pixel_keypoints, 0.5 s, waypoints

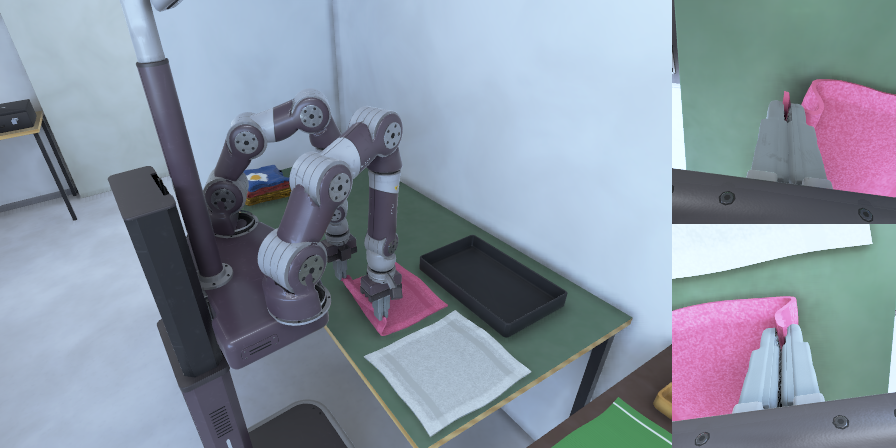R 118 234 1112, 5 86 50, -88 28 -39, 6. L 14 148 1261, 7 85 52, 88 -30 38, 4. Base. Camera 1629, -7 -85 -52

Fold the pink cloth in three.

R534582493540635492529642489 L495526492498574491494576493 B500500500
